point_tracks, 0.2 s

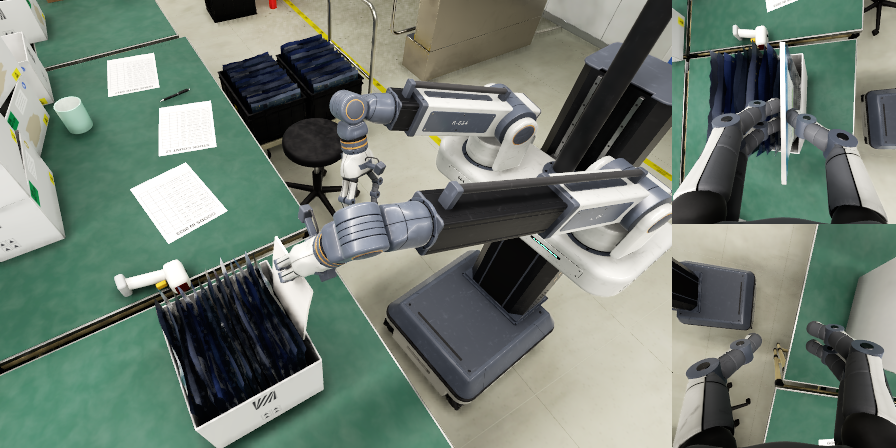R 70 -44 1003, 18 84 51, -71 47 -53, 50, tips 0 -34 146, 12 33 147, -12 33 147. L -77 83 754, -45 30 84, 84 -19 51, 1, tips 0 10 145, 12 -9 147, -12 -7 146. Camera 1046, 0 -61 -79
0: (356.2, 159.6, 0.942)
1: (373.2, 198.6, 1.022)
2: (354.0, 211.5, 0.985)
3: (0.000, -0.034, 0.146)
4: (0.012, 0.033, 0.147)
5: (-0.012, 0.033, 0.147)
10: (320.8, 252.7, 0.653)
11: (298.2, 266.7, 0.760)
12: (288.0, 269.6, 0.749)
13: (0.000, 0.010, 0.145)
14: (0.012, -0.009, 0.147)
15: (-0.012, -0.007, 0.146)

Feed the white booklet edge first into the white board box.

10: (320.8, 256.5, 0.661)
11: (298.2, 270.0, 0.767)
12: (288.6, 272.7, 0.757)
13: (0.000, 0.006, 0.144)
14: (0.012, -0.005, 0.145)
15: (-0.012, -0.003, 0.144)
